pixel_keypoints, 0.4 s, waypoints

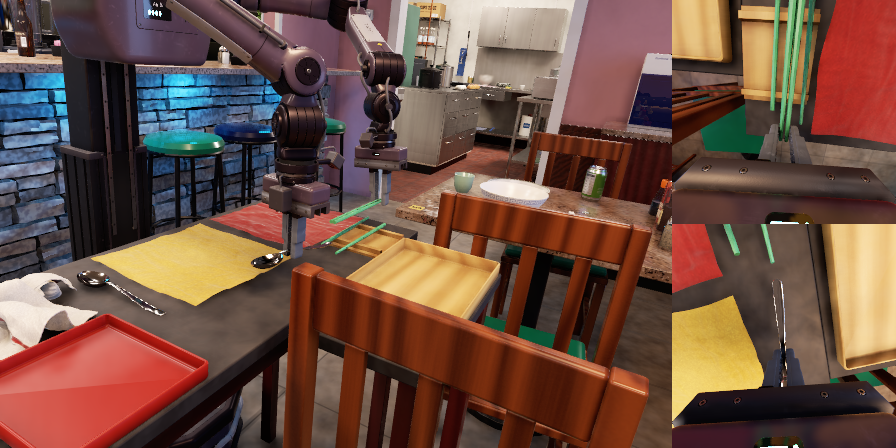R -72 42 821, -7 94 33, 77 26 -58, 6. L 101 -57 1121, 0 96 28, -86 -14 49, 15. Base. Camera 379, 8 -94 -33

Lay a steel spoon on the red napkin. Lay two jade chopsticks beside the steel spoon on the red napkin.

R419399579414494573422497579 L489373559482445558491448562 B500500500
